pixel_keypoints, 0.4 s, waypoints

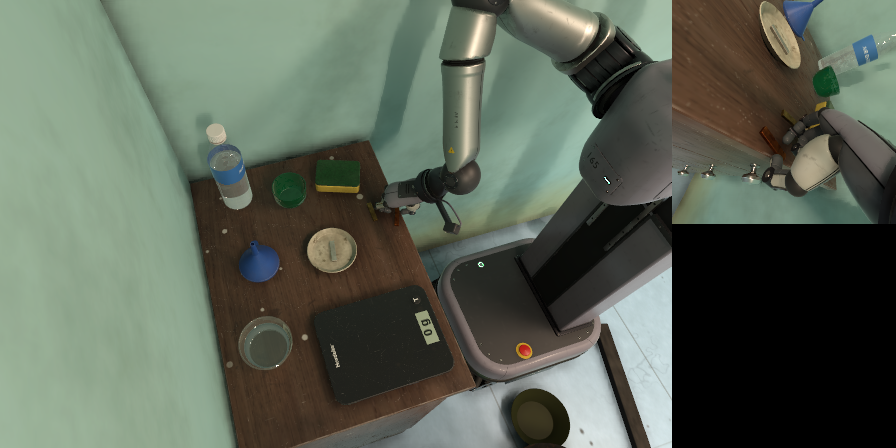R 127 -26 1001, 2 32 95, -100 -8 5, 9, tips 15 24 90, 15 55 91, 5 36 62, -8 34 56. Camera 857, 0 -49 -87

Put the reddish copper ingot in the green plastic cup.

R564449502564481502553481501t500504500i500495501m500501500r500500499
